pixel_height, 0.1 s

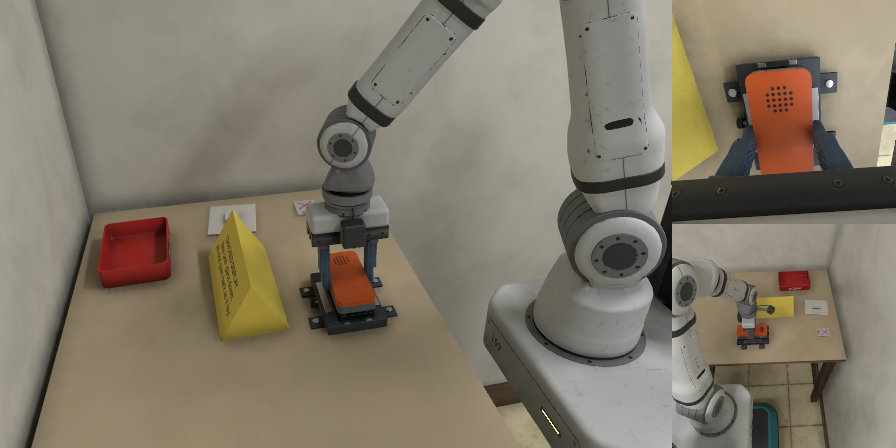R 13 508 721, 0 100 0, 98 0 22, 55. Base. Camera 558, 0 50 87, 100 1 0

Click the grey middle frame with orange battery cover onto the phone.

R346277047500500500490 B500500500
